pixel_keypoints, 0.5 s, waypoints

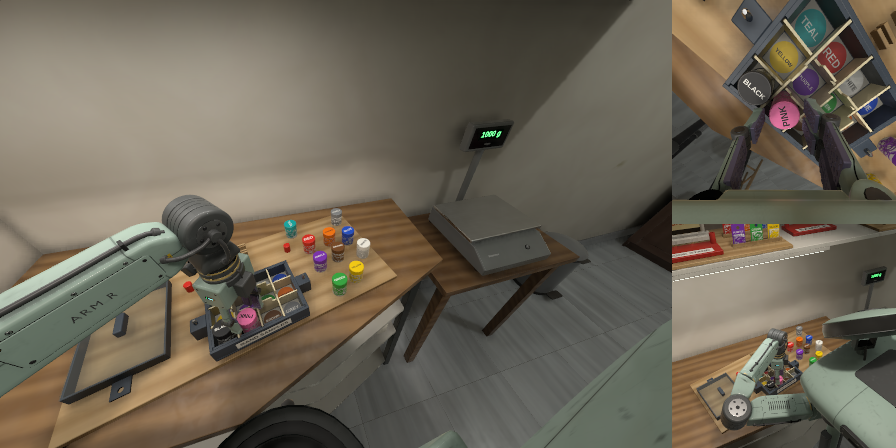R -194 188 475, 0 77 64, 28 -62 74, 49. Base. Camera 1354, 0 -77 -64

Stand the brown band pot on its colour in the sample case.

R389573485396652480417604492
